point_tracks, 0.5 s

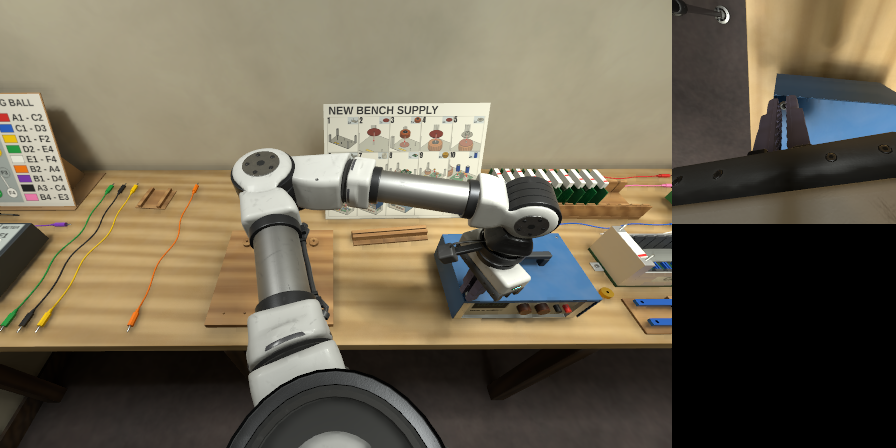R 254 128 556, 0 67 74, -32 -70 63, 7. Base. Head 0 48. Camera 609, 0 -67 -74
0: (494.5, 252.7, 0.466)
1: (473.3, 296.5, 0.547)
2: (464.4, 284.2, 0.564)
base: (0.000, 0.000, 0.000)
head: (-0.001, 0.839)

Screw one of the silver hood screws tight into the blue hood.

0: (494.1, 252.2, 0.467)
1: (473.2, 299.9, 0.543)
2: (464.0, 280.0, 0.571)
